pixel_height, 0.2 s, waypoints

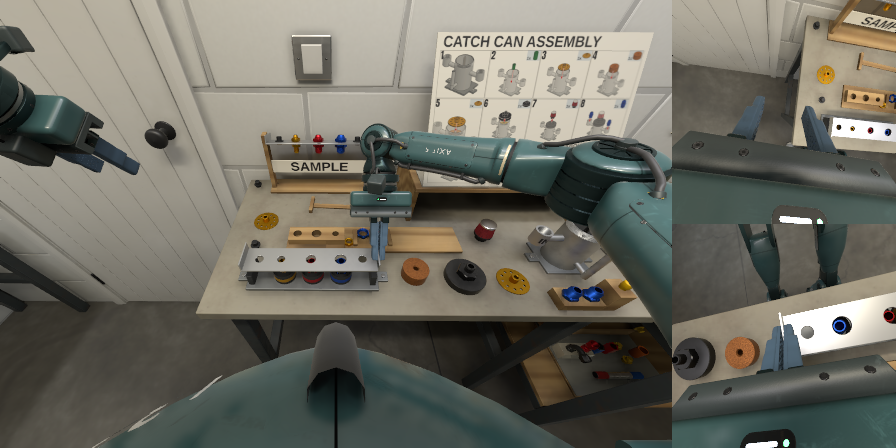R 83 388 298, 0 79 -62, -100 0 1, 2. L -347 209 332, 4 87 49, 100 1 -10, 50. Base. Head 0 46. Camera 472, 0 72 70, 100 0 0

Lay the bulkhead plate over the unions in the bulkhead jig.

R376258066500500500498 L110164263 B499500500 E499500
